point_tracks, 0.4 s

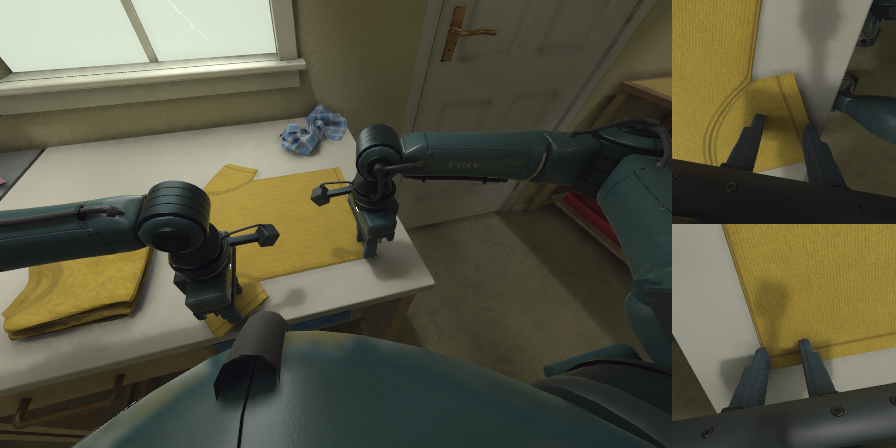R 58 41 513, 0 66 75, -25 -72 64, 32. L -170 132 431, 0 67 75, 24 72 -65, 40. Base. Head -14 49. Camera 1228, 0 -66 -75
0: (370.6, 199.2, 0.423)
1: (368.7, 253.8, 0.497)
2: (360.2, 233.6, 0.530)
10: (206.8, 261.9, 0.341)
11: (233.2, 318.8, 0.412)
12: (233.7, 285.9, 0.450)
base: (0.000, 0.000, 0.000)
head: (-0.239, 0.847)

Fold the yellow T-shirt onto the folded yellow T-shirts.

0: (370.5, 201.3, 0.427)
1: (368.7, 255.2, 0.500)
2: (360.2, 235.1, 0.534)
10: (208.5, 264.4, 0.346)
11: (234.3, 320.3, 0.416)
12: (234.7, 287.6, 0.455)
